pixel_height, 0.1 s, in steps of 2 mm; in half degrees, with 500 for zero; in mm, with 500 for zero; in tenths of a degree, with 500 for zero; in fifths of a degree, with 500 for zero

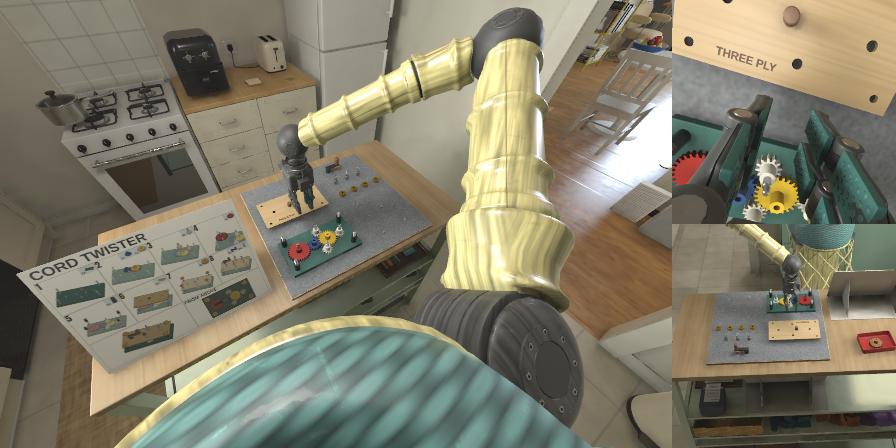R -113 585 585, 1 100 -1, 86 0 51, 32. Base. Head -36 50. Camera 1594, 0 76 65, 100 0 0

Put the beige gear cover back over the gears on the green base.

R293197500501500501500
